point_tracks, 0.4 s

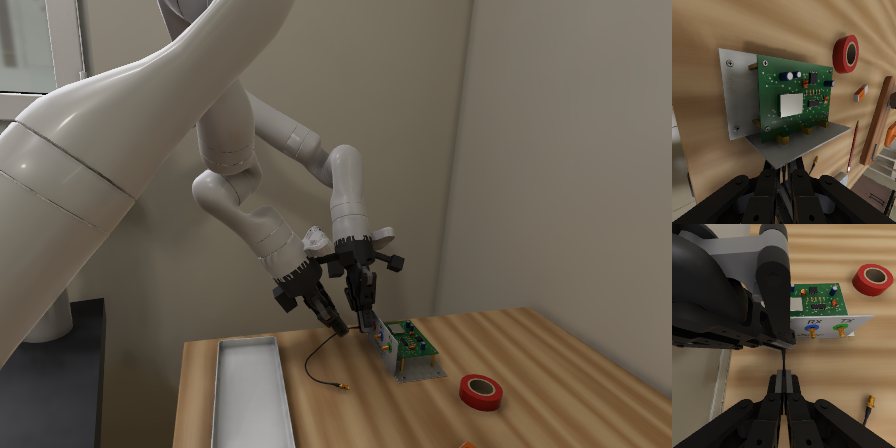R 2 176 737, 53 76 37, 25 28 -93, 1. L 52 172 760, 13 93 -34, 25 -36 -90, 7. Camera 425, 5 -96 -28
0: (297.9, 273.5, 0.692)
1: (334.5, 319.4, 0.746)
2: (337.4, 325.3, 0.727)
10: (354.0, 254.1, 0.800)
11: (366.0, 315.8, 0.748)
12: (361.4, 318.2, 0.772)

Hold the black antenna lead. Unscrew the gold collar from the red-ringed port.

0: (297.8, 273.4, 0.693)
1: (334.4, 319.4, 0.746)
2: (337.3, 325.1, 0.727)
10: (348.9, 261.5, 0.829)
11: (365.7, 312.9, 0.746)
12: (359.8, 322.3, 0.778)
